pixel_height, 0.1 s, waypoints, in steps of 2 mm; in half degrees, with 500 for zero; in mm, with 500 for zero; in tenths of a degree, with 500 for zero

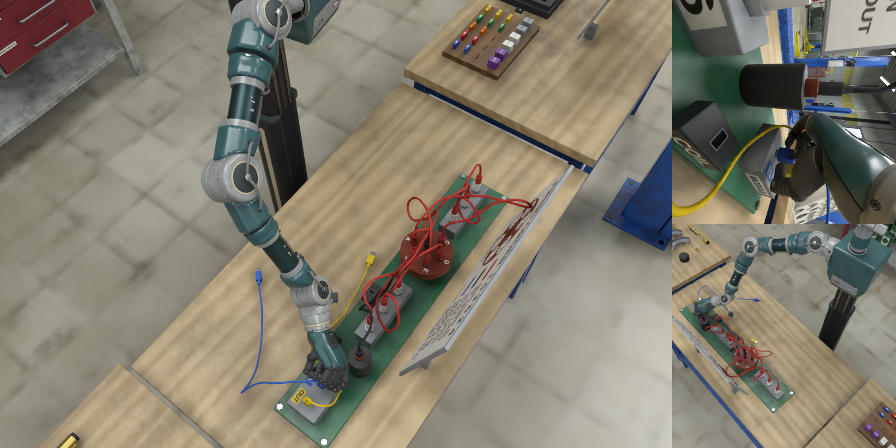R -101 1326 391, -40 67 -63, 82 -5 -57, 16, tips 17 26 107, 17 69 107, 6 43 73, -10 41 63, -22 39 57. Base. Camera 2181, -4 85 53, 100 5 0

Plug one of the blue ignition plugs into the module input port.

R319385428499499501503t500498499i500501500m500500501r500500503l500500502 B500500500
